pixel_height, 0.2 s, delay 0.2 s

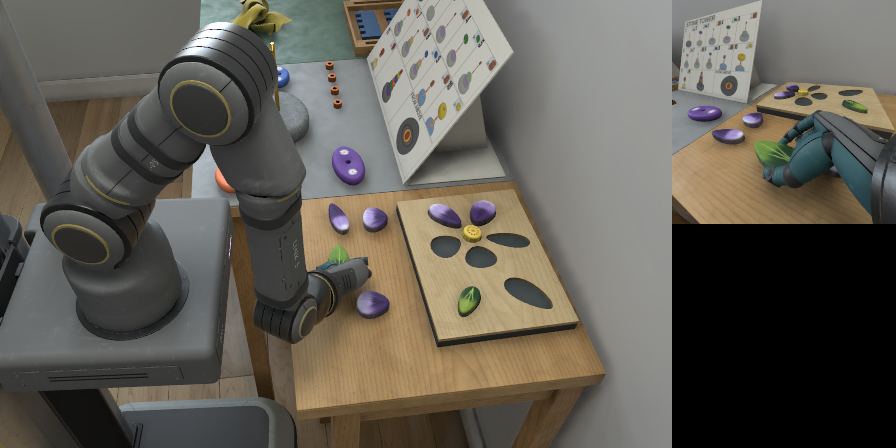R 4 746 607, -18 67 72, 97 0 23, 21, tips 13 15 104, 13 61 105, 6 37 56. Base. Camera 778, 0 73 68, 100 0 0

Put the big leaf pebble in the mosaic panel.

R385262051500537500485t501513498i501488498m500500498 B500500500
